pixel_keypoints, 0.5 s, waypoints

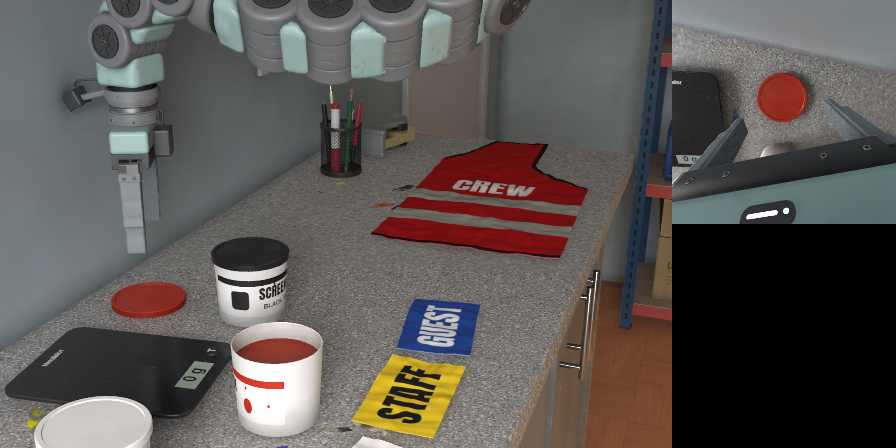R -255 4 1249, 1 94 34, -3 -34 94, 110. Base. Camera 539, 0 -94 -34

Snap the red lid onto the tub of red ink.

R305478525305634523319572524
